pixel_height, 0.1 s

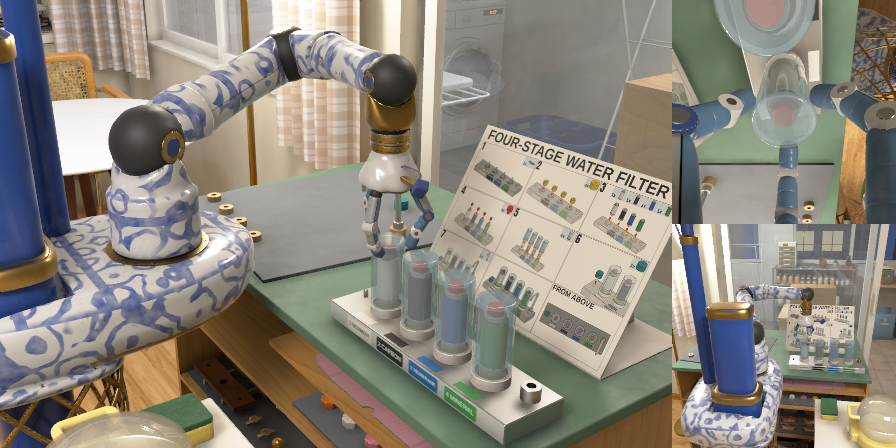R 76 499 1134, 0 100 1, -100 0 8, 53, tips 0 -34 146, 32 13 146, -27 21 146. Base. Camera 659, 0 38 92, 100 1 0

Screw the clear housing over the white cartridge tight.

R388228176500488499509t500496500i503505500m495500500 B500500500
